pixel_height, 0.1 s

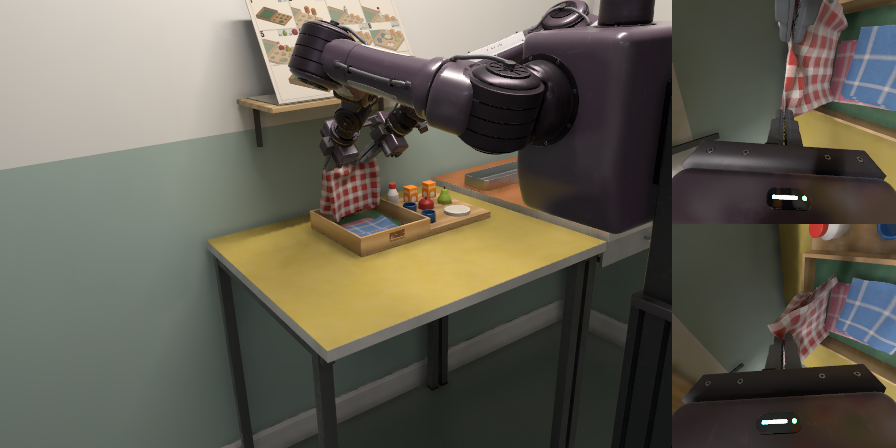R 54 352 1414, -62 68 40, 37 70 -61, 3. L -37 354 1361, -30 71 63, 37 70 -61, 2. Base. Camera 539, -2 35 94, 100 6 0

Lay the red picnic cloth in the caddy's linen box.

R361158181501500500503 L327166179500500500498 B500500500
